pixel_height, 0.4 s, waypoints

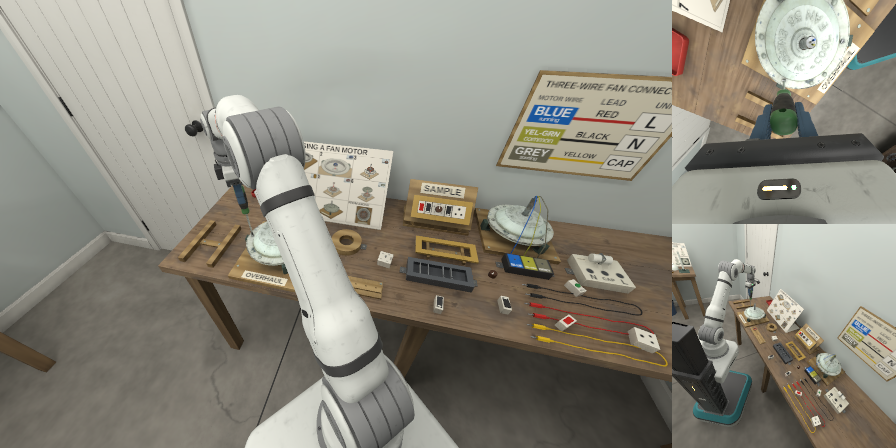R -294 486 654, -1 100 0, 37 0 -93, 31. Base. Head -35 43. Camera 706, 0 68 74, 100 0 0

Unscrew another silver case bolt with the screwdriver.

R240197216501388500491 B500500500
